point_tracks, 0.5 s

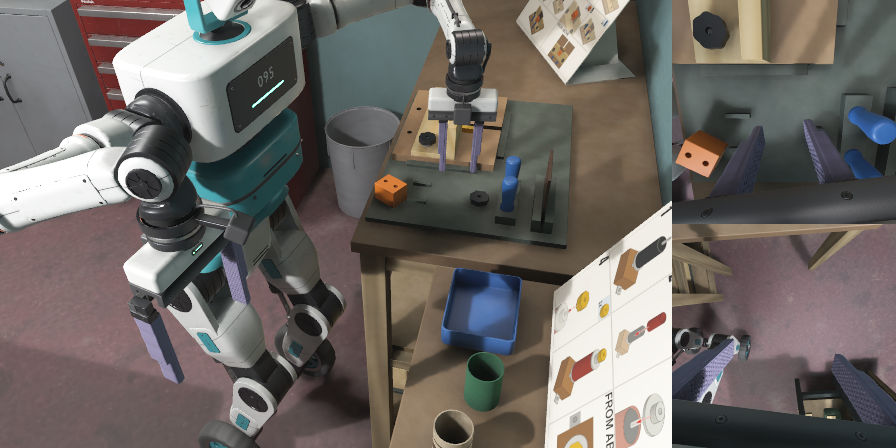R -162 135 792, 7 76 65, -48 60 -64, 128. L 254 -124 1301, 6 75 65, 99 5 -16, 52. Base. Camera 1707, -7 -76 -65
0: (185.8, 262.0, 0.714)
1: (241.3, 290.7, 0.839)
2: (169.2, 373.7, 0.745)
10: (460.8, 113.1, 1.223)
11: (474.5, 163.9, 1.295)
12: (439.5, 162.6, 1.307)
base: (0.000, 0.000, 0.000)

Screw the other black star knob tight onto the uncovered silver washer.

0: (185.8, 262.0, 0.714)
1: (241.4, 290.6, 0.839)
2: (169.2, 373.6, 0.745)
10: (483.5, 125.2, 1.193)
11: (490.8, 168.8, 1.286)
12: (466.0, 182.9, 1.256)
